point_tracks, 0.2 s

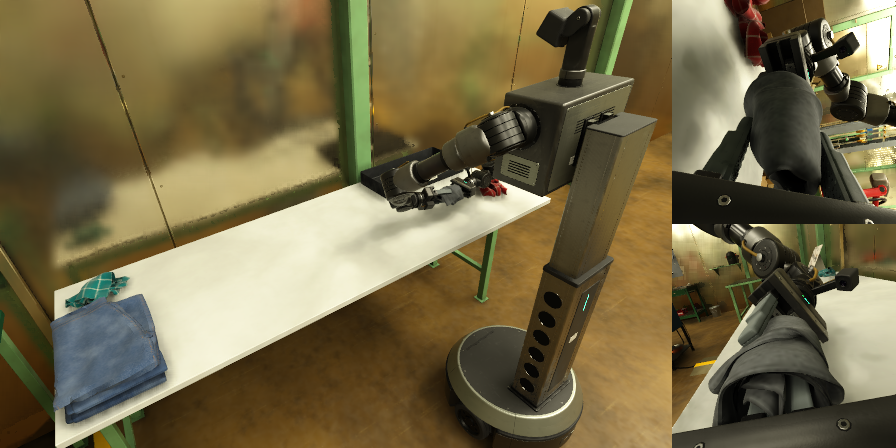R 485 -128 1728, -85 37 -38, -52 -46 72, 4. L 476 -121 1719, 94 -13 31, 20 -52 -83, 56. Base. Camera 964, -7 -84 -54
0: (465.6, 184.6, 1.774)
1: (447.8, 194.9, 1.719)
2: (443.8, 192.7, 1.737)
10: (420.1, 198.3, 1.681)
11: (448.0, 190.0, 1.687)
12: (440.5, 200.1, 1.750)
base: (0.000, 0.000, 0.000)

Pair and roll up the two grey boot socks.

0: (465.6, 184.4, 1.773)
1: (447.5, 194.5, 1.721)
2: (444.1, 192.7, 1.735)
